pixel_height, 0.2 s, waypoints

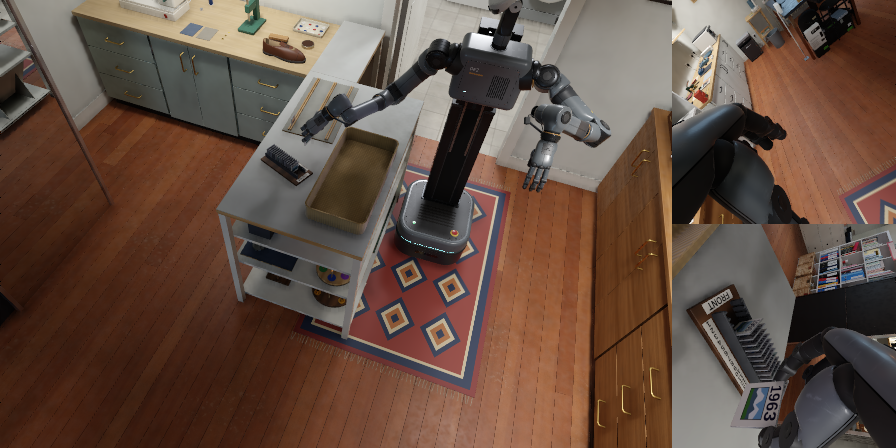R -48 1445 1599, -44 82 38, -65 0 -76, 30, tips 17 14 123, 26 77 125, 6 43 70, -13 41 62. L 765 1203 1168, 0 100 0, 29 0 96, 96, tips 17 13 122, 29 -106 123, 6 -107 125, -18 -107 121. Base. Camera 1583, 4 79 61, 100 -6 0

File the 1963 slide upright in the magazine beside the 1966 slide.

R301141139502506499485t501504500i500496499m500500501r500500500 L528174380500500500500 B500500500
